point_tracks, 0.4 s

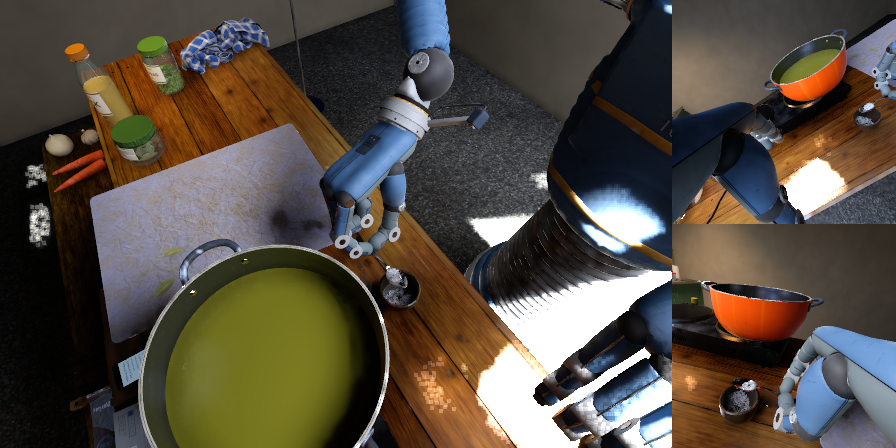R 59 47 683, 8 88 47, -89 28 -35, 0, tips 30 62 176, 34 85 178, 11 72 105, -18 68 93. L 320 152 432, 6 57 82, 87 -44 24, 154, tips 27 17 196, 37 -167 198, 7 -168 200, -22 -169 194. Camera 649, -6 -57 -82
0: (364.6, 187.9, 0.626)
1: (372.4, 247.6, 0.686)
2: (362.8, 250.9, 0.679)
3: (0.030, 0.062, 0.176)
4: (0.034, 0.085, 0.178)
5: (0.011, 0.072, 0.105)
6: (-0.018, 0.068, 0.093)
10: (690.0, 317.6, 0.334)
11: (665.6, 317.8, 0.453)
12: (560.6, 397.7, 0.411)
13: (0.027, 0.017, 0.196)
14: (0.037, -0.167, 0.198)
15: (0.007, -0.168, 0.200)
16: (-0.022, -0.169, 0.194)

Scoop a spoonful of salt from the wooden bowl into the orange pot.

0: (380.1, 195.0, 0.586)
1: (371.5, 243.2, 0.676)
2: (362.3, 247.0, 0.668)
3: (0.030, 0.065, 0.175)
4: (0.035, 0.082, 0.176)
10: (691.1, 318.7, 0.333)
11: (666.0, 318.6, 0.453)
12: (561.1, 398.5, 0.411)
